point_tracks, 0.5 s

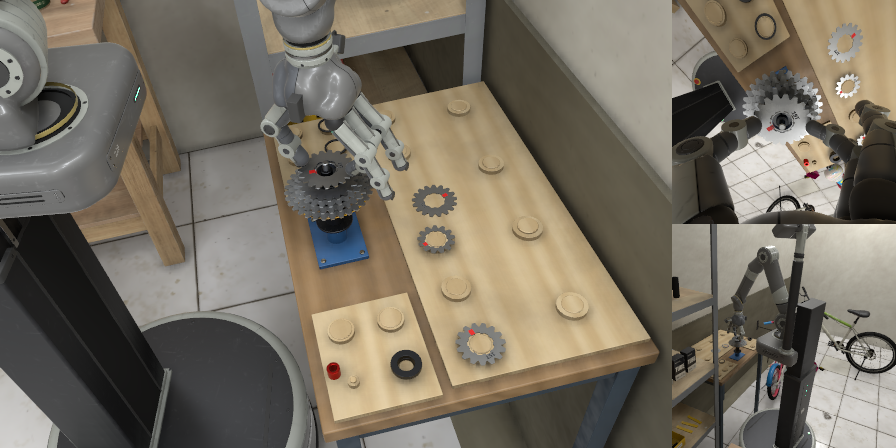R -13 -88 911, 11 68 73, 92 21 -33, 58, tips 0 -41 168, 30 100 173, 0 39 170, -30 99 174. Base. Camera 1567, -11 -68 -73
0: (314.9, 91.6, 0.824)
1: (301.3, 156.5, 0.924)
2: (351.0, 166.0, 0.898)
3: (0.000, -0.041, 0.168)
4: (0.030, 0.100, 0.173)
5: (0.000, 0.039, 0.170)
6: (-0.030, 0.099, 0.174)
base: (0.000, 0.000, 0.000)

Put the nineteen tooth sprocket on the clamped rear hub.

0: (314.2, 93.2, 0.824)
1: (305.3, 158.8, 0.922)
2: (345.4, 166.4, 0.901)
3: (0.000, -0.039, 0.167)
5: (0.000, 0.034, 0.170)
6: (-0.030, 0.100, 0.173)
